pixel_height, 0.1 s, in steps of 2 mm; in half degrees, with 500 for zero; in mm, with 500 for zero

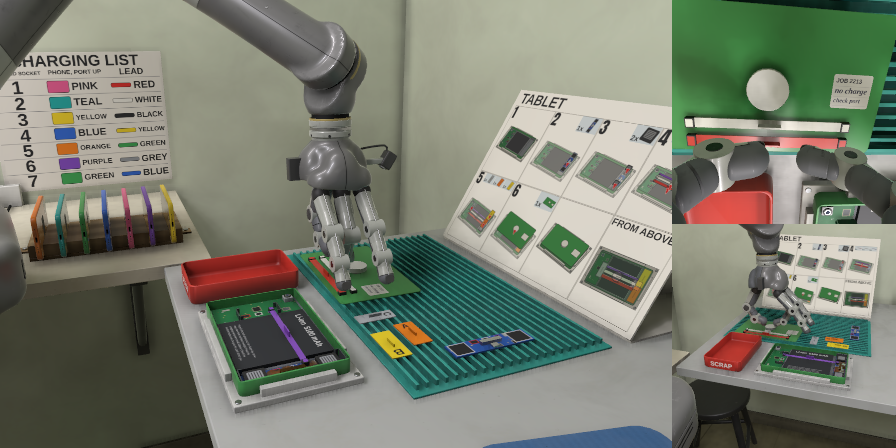R -4 305 784, 2 100 -5, 36 -5 -93, 19, tips 0 -23 158, 30 115 164, 0 19 161, -30 116 164. Camera 1152, 0 31 95, 100 0 0

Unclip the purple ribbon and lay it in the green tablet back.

R325257430501500501501t500500500i500508494m500501500r500506496
